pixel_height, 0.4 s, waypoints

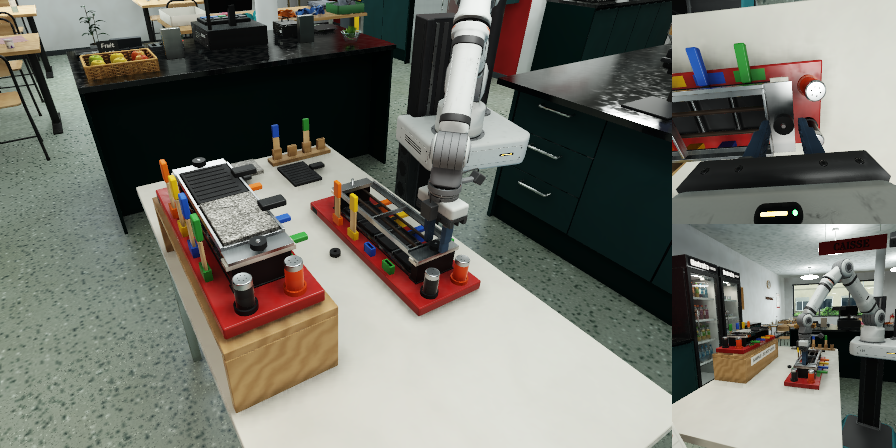R 227 594 812, 0 100 0, 50 0 -86, 40. Base. Camera 719, 0 56 83, 100 0 0

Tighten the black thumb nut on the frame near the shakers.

R435240125500500500484 B500500500
